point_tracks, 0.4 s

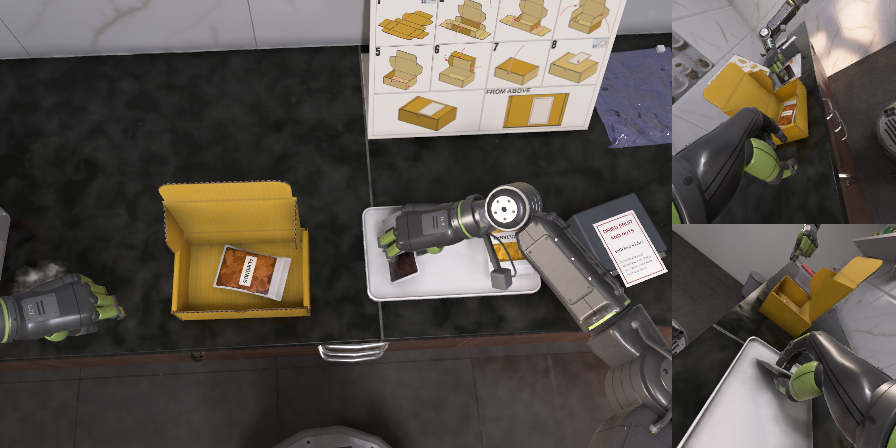R 116 49 992, -19 33 93, -98 -4 -19, 11, tips 15 38 122, 23 63 124, 6 64 124, -10 43 56, -22 42 51. L -347 145 873, 19 24 95, -91 41 8, 18, tips 15 -24 124, 15 -69 125, 7 -44 74, -10 -40 67, -22 -39 59. Base. Camera 1842, 1 -33 -94
0: (426.7, 229.4, 0.881)
1: (411.8, 252.1, 0.995)
2: (394.3, 251.6, 0.989)
3: (0.015, 0.038, 0.122)
4: (0.023, 0.063, 0.124)
5: (0.006, 0.064, 0.124)
6: (-0.010, 0.043, 0.056)
7: (-0.022, 0.042, 0.051)
10: (51.2, 312.4, 0.758)
11: (92.3, 325.0, 0.874)
12: (114.4, 315.0, 0.871)
13: (0.015, -0.024, 0.124)
14: (0.015, -0.069, 0.125)
15: (0.007, -0.044, 0.074)
16: (-0.010, -0.040, 0.067)
17: (-0.022, -0.039, 0.059)
base: (0.000, 0.000, 0.000)

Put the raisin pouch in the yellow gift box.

0: (429.6, 223.0, 0.850)
1: (410.7, 247.1, 0.963)
2: (399.1, 246.5, 0.959)
3: (0.016, 0.044, 0.120)
4: (0.023, 0.058, 0.123)
5: (0.006, 0.061, 0.123)
10: (51.1, 312.4, 0.759)
11: (92.2, 325.0, 0.874)
12: (114.5, 314.9, 0.871)
13: (0.015, -0.023, 0.125)
15: (0.006, -0.044, 0.074)
16: (-0.010, -0.040, 0.066)
